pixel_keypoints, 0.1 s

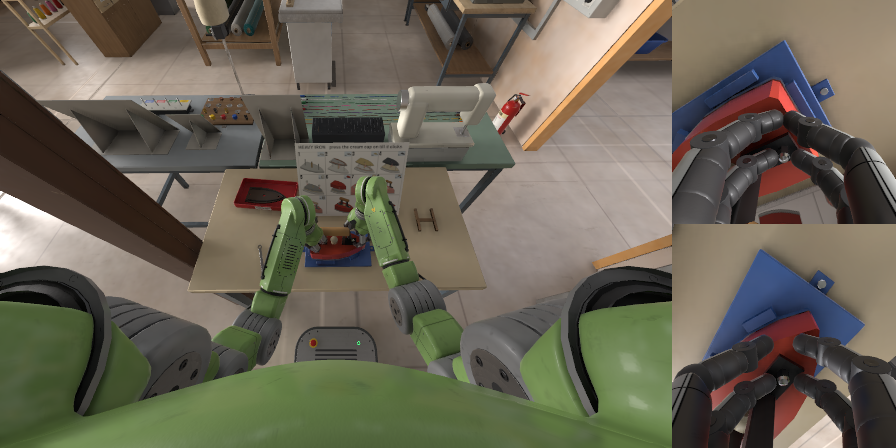R 75 49 824, -9 55 83, 58 70 -41, 15, tips 18 -15 147, 18 15 147, -18 16 146, -18 -15 147. L -82 69 812, 6 40 91, -85 -45 26, 0, tips 18 6 147, 18 -8 147, -18 -12 147, -18 14 147. Base. Head 0 60. Camera 828, 0 -50 -87

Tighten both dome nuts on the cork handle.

R525490502517515499521523505t500500500i500500500m500500500r500499500 L470506511473523511479531504t500498500i500504500m500502499r500494500 B500500500 E500499
